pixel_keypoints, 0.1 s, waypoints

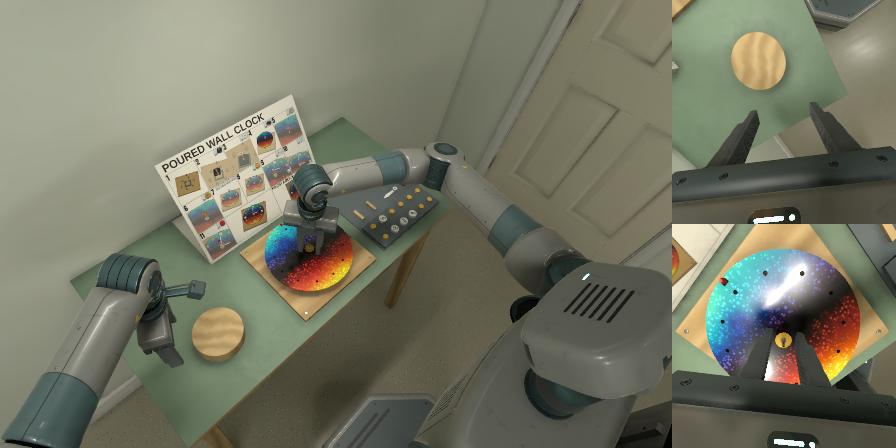R -71 64 1107, -8 58 81, 99 16 -2, 34. L -326 232 820, -8 58 81, 36 78 -52, 80. Base. Camera 980, 8 -58 -81

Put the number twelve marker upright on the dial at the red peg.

R474489488463526489483532489 L320635501341706500333638501 B500500500
